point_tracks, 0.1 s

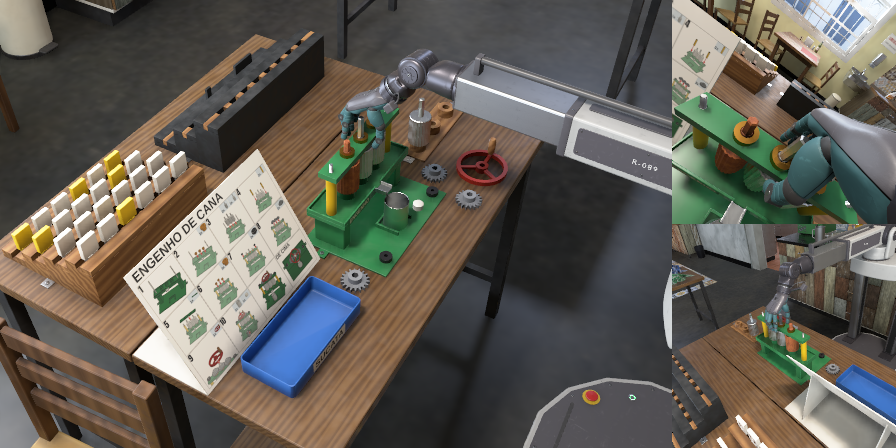R 55 -192 1757, -5 77 64, -87 -35 36, 60, tips 15 10 122, 21 86 123, 4 85 123, -13 86 120, -28 86 105. Base. Camera 1324, 0 -71 -70
0: (363.3, 89.9, 1.681)
1: (375.5, 142.5, 1.743)
2: (344.0, 131.5, 1.772)
3: (0.015, 0.010, 0.122)
4: (0.021, 0.086, 0.123)
5: (0.004, 0.085, 0.123)
6: (-0.013, 0.086, 0.120)
7: (-0.028, 0.086, 0.105)
base: (0.000, 0.000, 0.000)

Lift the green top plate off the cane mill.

0: (363.3, 89.8, 1.681)
1: (374.6, 142.1, 1.744)
2: (344.9, 131.8, 1.771)
3: (0.015, 0.014, 0.122)
4: (0.021, 0.085, 0.123)
5: (0.004, 0.081, 0.123)
6: (-0.013, 0.083, 0.120)
7: (-0.028, 0.089, 0.104)
